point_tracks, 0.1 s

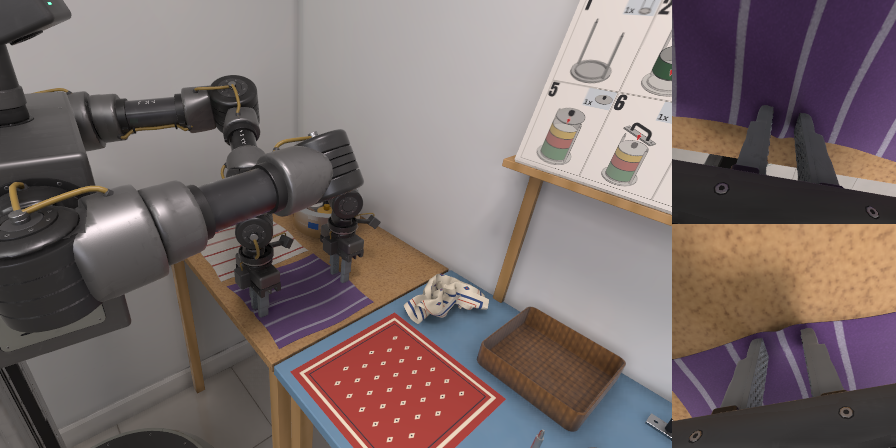R 9 123 1009, -5 87 50, 61 42 -67, 31. L -168 182 887, -4 87 49, 61 42 -67, 21. Base. Camera 1418, 5 -87 -49
0: (341.2, 231.1, 0.950)
1: (332.5, 267.2, 1.026)
2: (344.9, 277.4, 0.992)
10: (256.0, 261.2, 0.828)
11: (263.3, 311.2, 0.874)
12: (254.4, 300.9, 0.901)
base: (0.000, 0.000, 0.000)

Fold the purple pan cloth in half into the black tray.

0: (341.6, 231.9, 0.951)
1: (334.0, 269.0, 1.024)
2: (344.1, 277.1, 0.996)
10: (255.9, 262.3, 0.828)
11: (262.1, 310.9, 0.877)
12: (255.4, 303.2, 0.898)
